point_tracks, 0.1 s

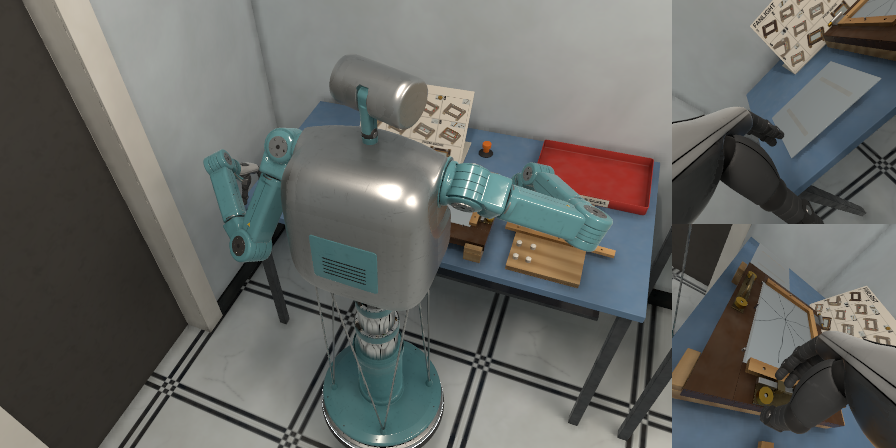R 503 -45 1733, 9 69 72, -67 -49 56, 37, tips 15 21 125, 21 72 125, 4 73 125. L -273 -113 1826, 9 69 72, -42 68 -60, 96, tips 15 12 123, 21 -106 124, 4 -106 125. Base. Camera 1401, -9 -69 -72
0: (498.9, 180.5, 1.646)
1: (501.6, 213.1, 1.717)
2: (486.7, 204.6, 1.748)
3: (0.015, 0.021, 0.125)
4: (0.021, 0.072, 0.125)
5: (0.004, 0.073, 0.125)
10: (245.4, 161.4, 1.740)
11: (243.9, 200.6, 1.791)
12: (261.8, 178.2, 1.861)
13: (0.015, 0.012, 0.123)
14: (0.021, -0.106, 0.124)
15: (0.004, -0.106, 0.125)
base: (0.000, 0.000, 0.000)

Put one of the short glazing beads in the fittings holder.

0: (486.4, 177.5, 1.650)
1: (490.4, 209.4, 1.723)
2: (474.1, 202.6, 1.750)
4: (0.022, 0.072, 0.125)
5: (0.004, 0.072, 0.125)
